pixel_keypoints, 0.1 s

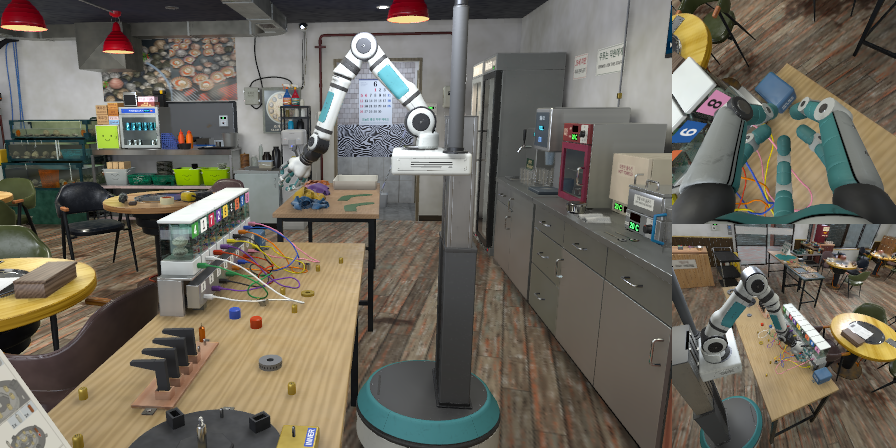R -211 -173 2221, -57 58 58, 70 71 -2, 33, tips 0 -25 147, 23 -7 146, 14 20 146, -14 20 147, -24 -7 147. Base. Camera 1418, -1 -98 -21

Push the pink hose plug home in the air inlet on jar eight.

R467408502449431502455441502t500499500i500500500m500500500r500500500l501500499 B500500500
